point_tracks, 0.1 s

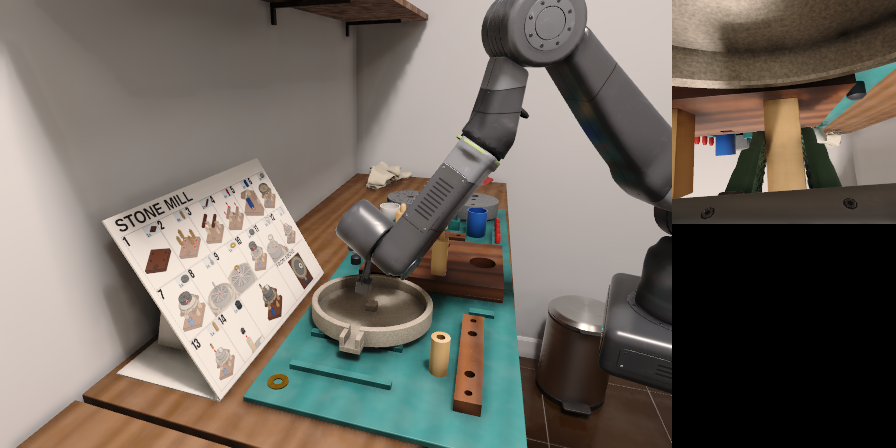R 110 58 901, 28 22 93, -95 -10 31, 29. Camera 1258, -2 -94 -35
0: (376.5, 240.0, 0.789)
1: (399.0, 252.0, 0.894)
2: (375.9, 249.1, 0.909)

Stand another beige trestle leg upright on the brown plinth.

0: (376.6, 240.2, 0.790)
1: (401.6, 252.9, 0.893)
2: (373.4, 249.5, 0.911)
